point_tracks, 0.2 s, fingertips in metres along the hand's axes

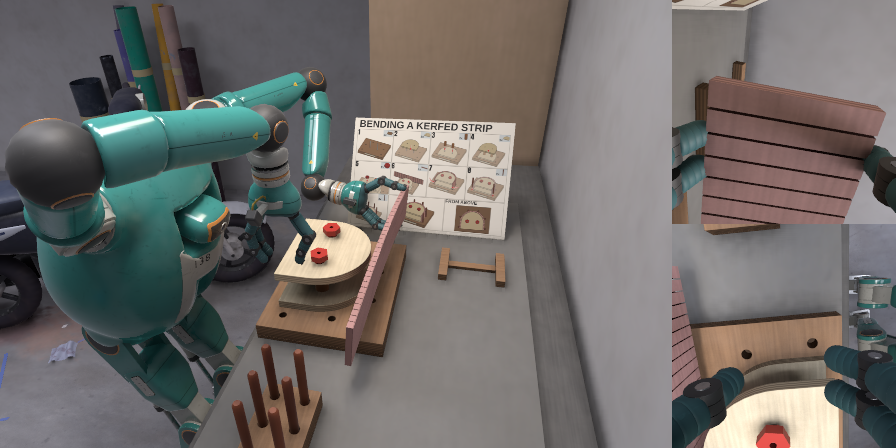R -96 53 852, 5 85 53, -96 -11 27, 48, tips 0 -33 145, 12 32 147, -12 32 147. L 155 -42 1203, 91 24 -33, 7 -89 -45, 89, tips 0 54 145, 12 -50 146, -12 -53 147. Base. Camera 739, -6 -84 -53
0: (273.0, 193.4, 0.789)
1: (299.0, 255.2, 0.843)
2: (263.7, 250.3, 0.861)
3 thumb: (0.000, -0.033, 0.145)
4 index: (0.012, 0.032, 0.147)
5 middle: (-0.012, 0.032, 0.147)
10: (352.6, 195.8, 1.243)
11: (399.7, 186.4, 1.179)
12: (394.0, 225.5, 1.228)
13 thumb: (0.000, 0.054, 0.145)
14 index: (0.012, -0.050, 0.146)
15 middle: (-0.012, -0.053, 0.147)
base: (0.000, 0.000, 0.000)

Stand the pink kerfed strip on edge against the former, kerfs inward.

0: (273.1, 193.9, 0.789)
1: (299.1, 255.7, 0.843)
2: (263.7, 250.7, 0.862)
10: (352.2, 196.8, 1.245)
11: (398.8, 190.2, 1.185)
12: (393.8, 224.0, 1.226)
13 thumb: (0.000, 0.030, 0.144)
14 index: (0.012, -0.031, 0.146)
15 middle: (-0.012, -0.029, 0.145)
